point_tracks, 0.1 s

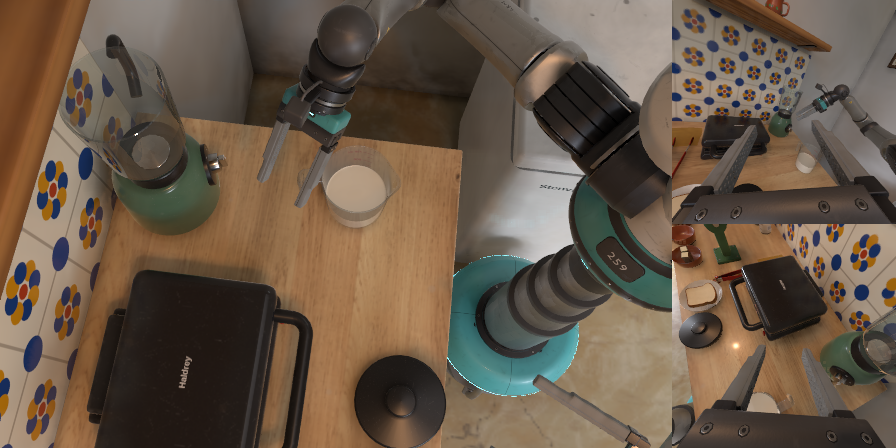R -72 -53 867, -37 73 57, -82 -55 17, 53. L 193 206 656, -82 -51 24, 50 -86 -12, 80. Camera 1072, 0 -31 -95
0: (313.6, 111.8, 0.798)
1: (304.1, 198.9, 0.861)
2: (261.4, 170.1, 0.873)
10: (628.9, 492.7, 0.627)
11: (546.8, 381.6, 0.650)
12: (495.2, 460.4, 0.663)

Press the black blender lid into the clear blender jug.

0: (326.6, 147.7, 0.807)
1: (322.5, 232.8, 0.868)
2: (276.2, 207.4, 0.879)
10: (628.8, 492.8, 0.627)
11: (546.7, 381.7, 0.650)
12: (495.1, 460.5, 0.662)
